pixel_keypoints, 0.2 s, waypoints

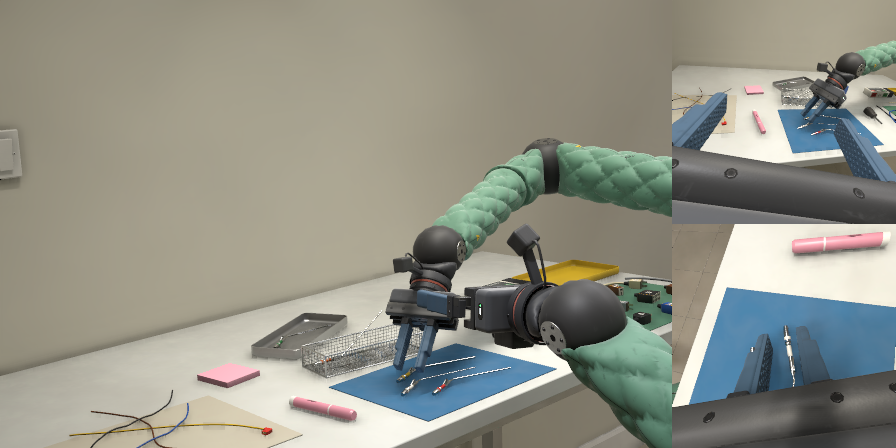R 117 220 1534, -27 84 -47, -89 -4 46, 26. L 162 90 1191, -46 -6 89, 89 -2 46, 110. Camera 534, -5 -98 -17

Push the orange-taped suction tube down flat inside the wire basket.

R586602503579701505557697502 L690627500671603500584611500
